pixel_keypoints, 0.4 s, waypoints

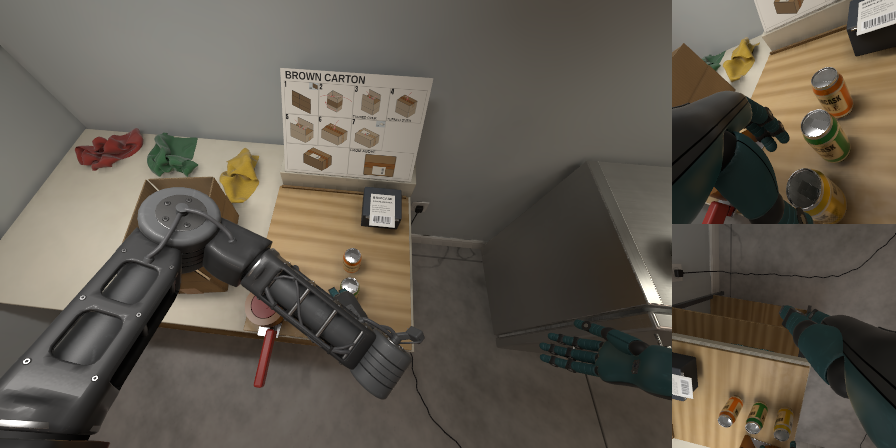R 361 164 444, -77 -35 54, 30 55 78, 30, tips 56 103 75, 27 143 97, 5 153 102, -18 145 97. L 30 214 623, 1 47 88, 49 77 -41, 74, tips 15 -3 124, 24 -91 125, 6 -91 125, -10 -40 66. Base. Head 10 62. Camera 1597, 0 -47 -88

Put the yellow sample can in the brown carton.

R815714501719640505710650496t501500500i500500500m500500500r500501500 L512630604520671587501618587t500500500i500500500m500500500r500500499 B500500500
